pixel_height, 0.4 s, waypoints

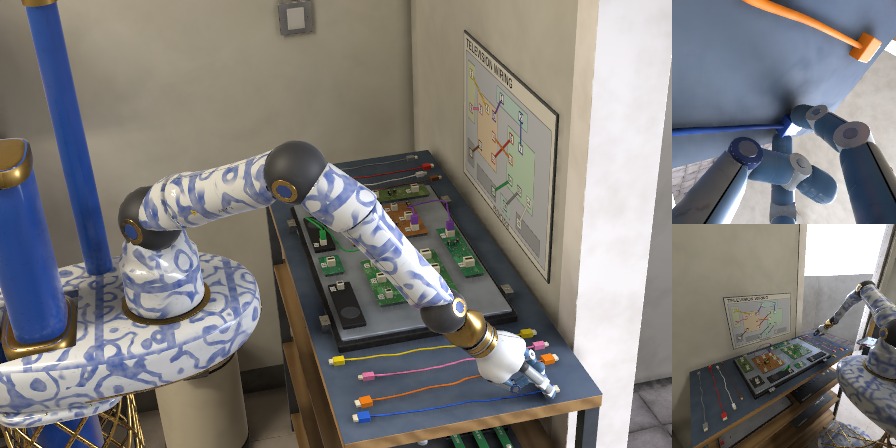R 281 1041 1251, 66 75 10, 74 -66 10, 24, tips 0 29 102, 15 6 150, -14 6 150. Base. Camera 1053, -3 49 87, 100 6 0

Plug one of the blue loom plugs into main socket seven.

R539382023500500501484t500500500i487495495m513496495 B500500500
